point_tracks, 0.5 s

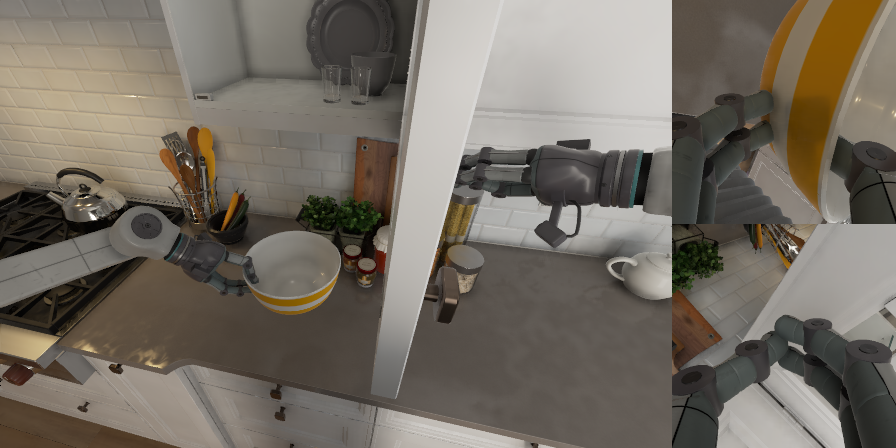R 184 -68 422, -69 -13 71, -65 -33 -69, 0, tips 0 -6 144, 12 2 146, -12 2 146. L -189 126 651, 66 48 57, 70 -67 -25, 2, tips 0 6 144, 12 -14 146, -12 -12 147. Camera 1642, 0 -81 -59
0: (568.0, 177.2, 0.336)
1: (465.6, 178.5, 0.429)
2: (460.8, 172.3, 0.415)
3: (0.000, -0.006, 0.144)
4: (0.012, 0.002, 0.146)
5: (-0.012, 0.002, 0.146)
10: (199.6, 257.5, 0.583)
11: (252.8, 276.9, 0.649)
12: (246.6, 283.1, 0.654)
13: (0.000, 0.006, 0.144)
14: (0.012, -0.014, 0.146)
15: (-0.012, -0.012, 0.147)

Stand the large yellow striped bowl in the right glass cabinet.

0: (568.3, 177.3, 0.336)
1: (465.7, 178.5, 0.428)
2: (460.9, 172.3, 0.414)
4: (0.012, 0.002, 0.145)
5: (-0.012, 0.002, 0.145)
10: (185.1, 205.8, 0.509)
11: (246.8, 230.9, 0.581)
12: (240.5, 238.2, 0.585)
13: (0.000, -0.016, 0.131)
14: (0.012, 0.006, 0.137)
15: (-0.012, 0.012, 0.135)
